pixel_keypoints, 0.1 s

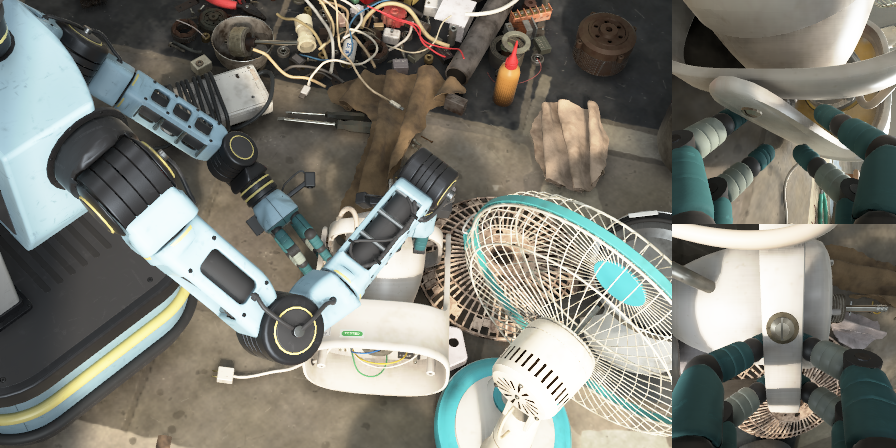R 111 11 1745, -8 34 94, 8 -93 35, 0, tips 18 -8 128, 19 6 128, -19 7 128, -19 -8 128. L -35 62 1808, 62 79 0, 8 -7 -99, 48, tips 19 30 131, 19 -34 131, -19 -15 131, -19 15 131. Camera 1629, 4 -55 -83

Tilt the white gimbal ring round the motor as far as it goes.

R579474497568525497568503498t500509496i500481489m500487493r500522487 L433470500479554501477556498t500500500i500500500m500505500r500495500
